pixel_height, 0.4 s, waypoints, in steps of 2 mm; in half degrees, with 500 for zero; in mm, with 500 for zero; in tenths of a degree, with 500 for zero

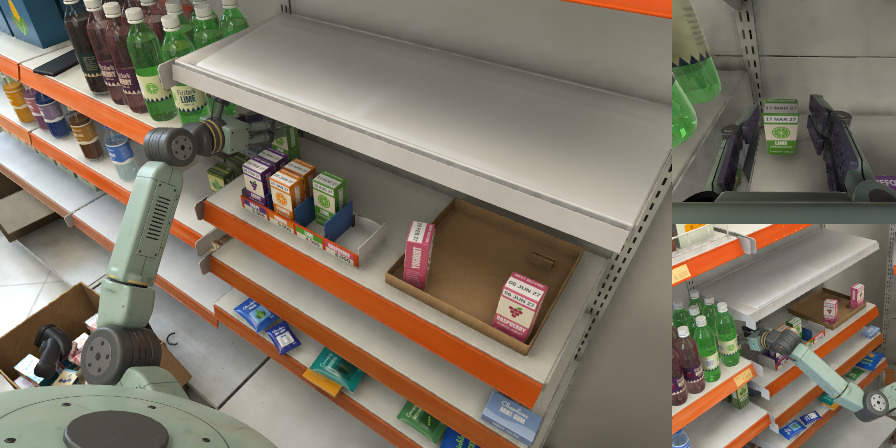R -165 529 924, 59 26 77, 80 0 -61, 58. Base. Camera 1417, -2 67 75, 100 4 0

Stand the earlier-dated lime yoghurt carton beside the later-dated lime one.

R269125437498501502500 B500500500
